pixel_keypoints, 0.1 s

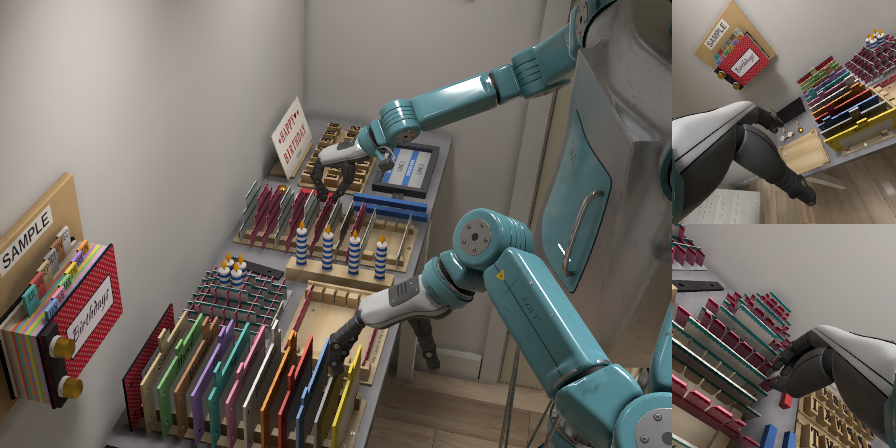R -12 -64 1769, -16 79 59, -95 -28 11, 8, tips 15 35 125, 24 58 125, 6 58 125. L 62 169 1068, -3 82 57, 100 3 2, 96, tips 15 12 123, 21 -106 124, 4 -106 125. Base. Camera 1016, 3 -82 -57

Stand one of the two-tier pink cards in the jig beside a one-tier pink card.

R504383502500458502489454502t499500500i500501500m500500500
